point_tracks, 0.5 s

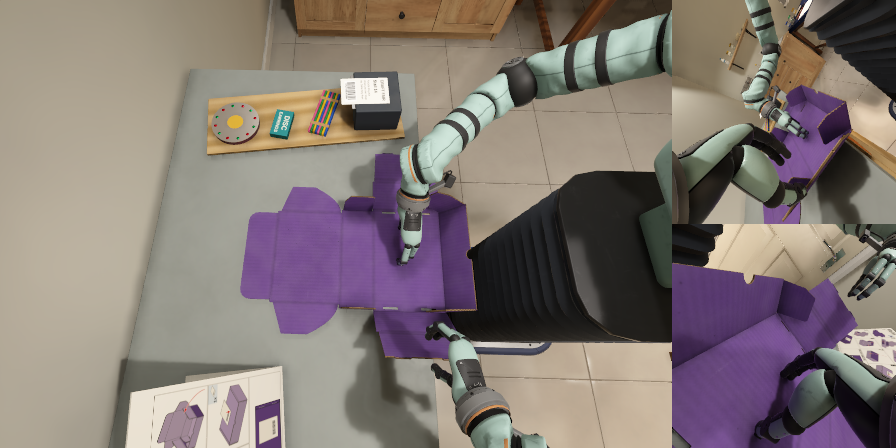R 149 41 747, -11 34 93, -3 94 -35, 62, tips 11 2 105, 16 73 106, 4 80 105. L 162 207 539, -28 20 94, -3 98 -22, 34, tips 13 -16 104, 18 -63 105, 3 -63 105. Base. Camera 1533, 0 -33 -94
0: (420.1, 223.1, 0.635)
1: (400.7, 224.2, 0.762)
2: (402.2, 259.2, 0.733)
3: (0.011, 0.002, 0.105)
4: (0.016, 0.073, 0.106)
5: (0.004, 0.080, 0.105)
10: (487.4, 365.9, 0.427)
11: (435.7, 369.3, 0.533)
12: (434.4, 333.7, 0.545)
13: (0.013, -0.016, 0.104)
14: (0.018, -0.063, 0.105)
15: (0.003, -0.063, 0.105)
base: (0.000, 0.000, 0.000)

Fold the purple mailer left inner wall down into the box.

0: (418.3, 225.1, 0.646)
1: (399.5, 223.8, 0.773)
2: (400.9, 261.1, 0.744)
3: (0.013, 0.000, 0.105)
4: (0.017, 0.079, 0.105)
10: (402.6, 310.2, 0.468)
11: (370.7, 331.6, 0.569)
12: (370.5, 298.9, 0.586)
15: (0.003, -0.064, 0.105)
